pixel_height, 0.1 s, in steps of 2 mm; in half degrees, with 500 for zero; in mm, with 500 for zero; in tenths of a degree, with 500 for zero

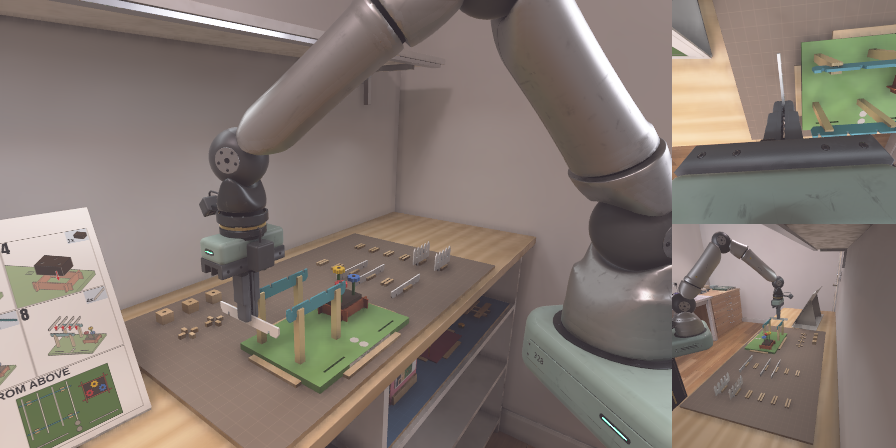R -128 283 533, -1 100 0, 62 0 78, 2. Base. Camera 1202, 0 27 96, 100 0 0

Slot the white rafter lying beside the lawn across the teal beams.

R261286473500500500498 B500500500
